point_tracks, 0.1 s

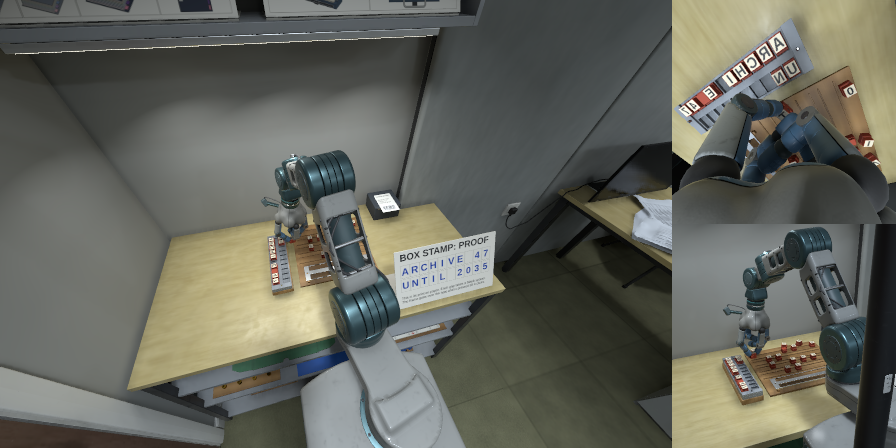R -165 48 897, -10 72 69, 87 -27 41, 13, tips 0 -16 157, -23 0 97, 0 17 158, 15 0 128. Base. Camera 752, 0 -70 -71
0: (290.0, 211.5, 0.814)
1: (286.7, 237.0, 0.890)
2: (295.1, 234.5, 0.903)
3: (0.000, -0.016, 0.157)
4: (-0.023, 0.000, 0.097)
5: (0.000, 0.017, 0.158)
6: (0.015, 0.000, 0.128)
base: (0.000, 0.000, 0.000)

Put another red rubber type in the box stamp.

0: (280.2, 214.4, 0.807)
1: (278.6, 238.8, 0.886)
2: (284.1, 238.1, 0.892)
3: (0.000, -0.011, 0.155)
4: (-0.023, 0.000, 0.098)
5: (0.000, 0.009, 0.154)
6: (0.018, 0.000, 0.125)
